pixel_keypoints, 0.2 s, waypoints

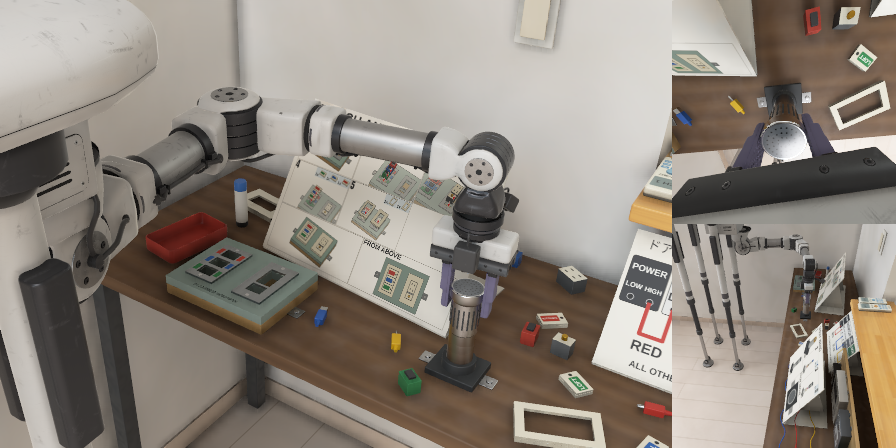R 189 113 1093, -3 87 49, 89 24 -38, 49. Base. Camera 1459, 2 -87 -49

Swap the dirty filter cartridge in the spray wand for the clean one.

R638508500608610494649620506 B500500500
